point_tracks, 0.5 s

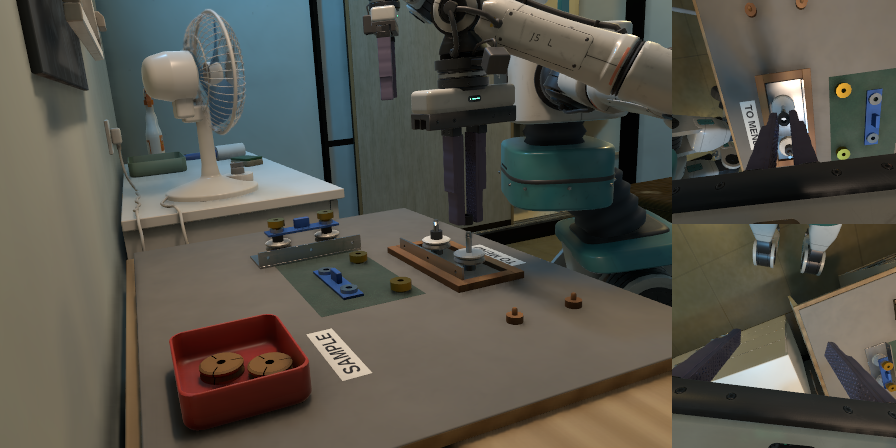R 113 -276 1146, 8 97 24, -16 25 -95, 128. L 175 -14 731, 8 97 25, -93 16 -34, 17. Base. Camera 273, -8 -97 -24
0: (385.1, 32.5, 1.117)
1: (390.4, 91.6, 1.217)
2: (385.9, 93.1, 1.075)
10: (462.9, 122.7, 0.702)
11: (453.1, 214.8, 0.725)
12: (476.2, 210.6, 0.737)
base: (0.000, 0.000, 0.000)

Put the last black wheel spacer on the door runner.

0: (385.1, 32.6, 1.117)
1: (390.4, 91.6, 1.216)
2: (385.9, 93.1, 1.075)
10: (465.1, 135.2, 0.703)
11: (460.6, 225.8, 0.729)
12: (473.1, 223.4, 0.735)
